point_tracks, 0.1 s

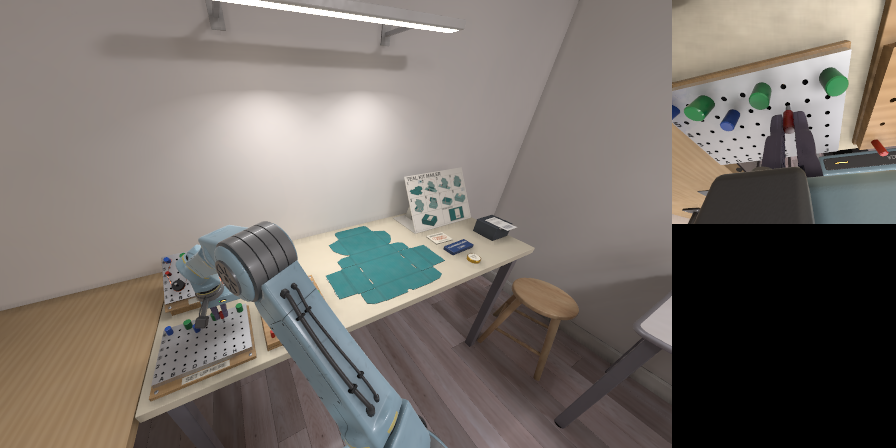R -349 270 669, 0 87 50, 91 -21 36, 10. Camera 610, 0 -87 -50
0: (206.7, 284.0, 0.610)
1: (212.6, 315.1, 0.664)
2: (223.7, 311.5, 0.675)

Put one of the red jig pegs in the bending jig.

0: (206.9, 284.5, 0.611)
1: (214.7, 315.0, 0.667)
2: (222.0, 312.6, 0.674)
